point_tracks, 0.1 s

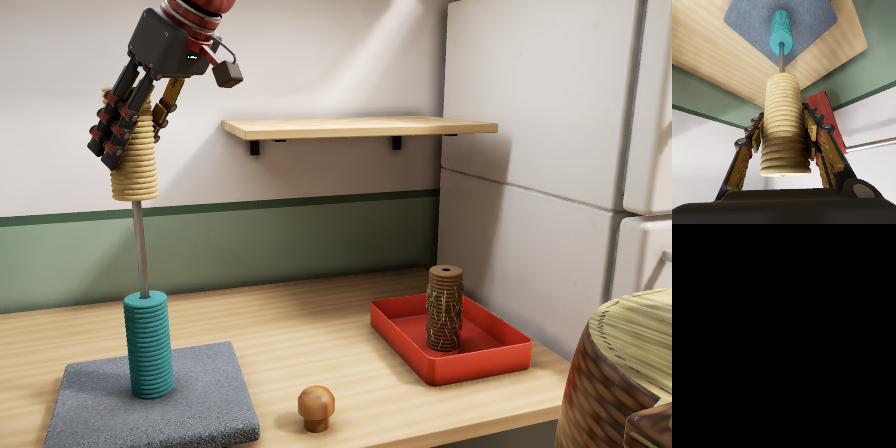R -267 -103 712, -55 72 43, -41 22 -88, 52. Camera 445, 0 -97 -24
0: (164.9, 64.0, 0.660)
1: (146.0, 140.3, 0.743)
2: (104.2, 145.5, 0.680)

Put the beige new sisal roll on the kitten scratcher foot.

0: (166.2, 75.7, 0.662)
1: (144.4, 150.8, 0.741)
2: (108.9, 156.0, 0.687)
